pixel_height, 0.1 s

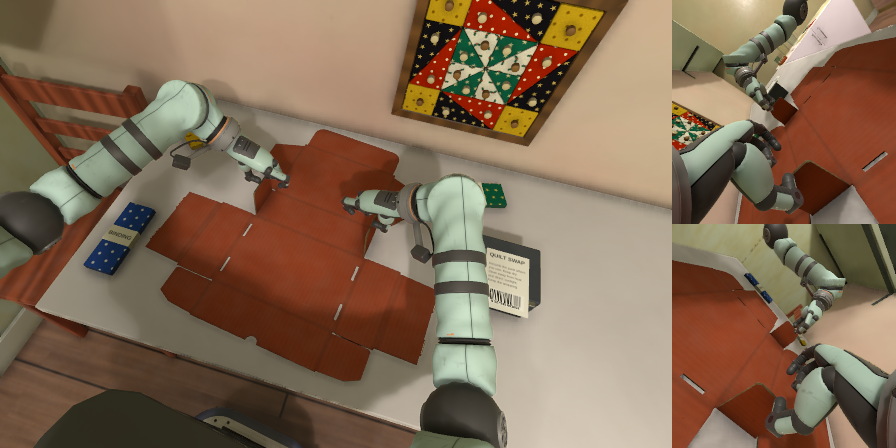R 87 586 382, -12 98 16, -87 -18 46, 20, tips 11 19 88, 13 67 91, 5 37 62. L -96 586 457, 20 98 2, -94 19 30, 21, tips 11 -19 88, 13 -68 91, 5 -37 62. Base. Camera 659, 5 84 54, 100 -6 0

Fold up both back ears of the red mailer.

R353220056505500509506t503493502i501500500m500500499 L279192056497500490506t503506502i500500500m500500500 B500500500
